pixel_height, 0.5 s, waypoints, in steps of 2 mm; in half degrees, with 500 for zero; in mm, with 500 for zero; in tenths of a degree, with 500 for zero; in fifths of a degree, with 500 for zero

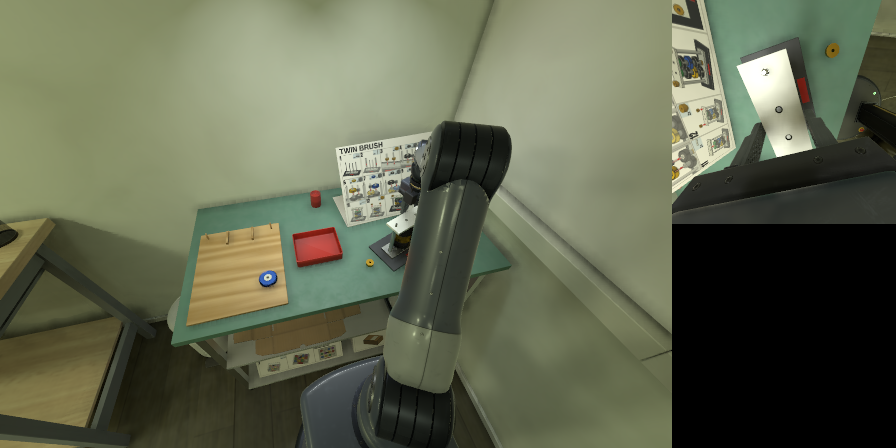R 245 571 587, 0 100 0, 58 0 -82, 58. Base. Head -16 46. Camera 1543, 0 72 69, 100 0 0

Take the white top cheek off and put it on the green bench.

R411213491500500500487 E499500
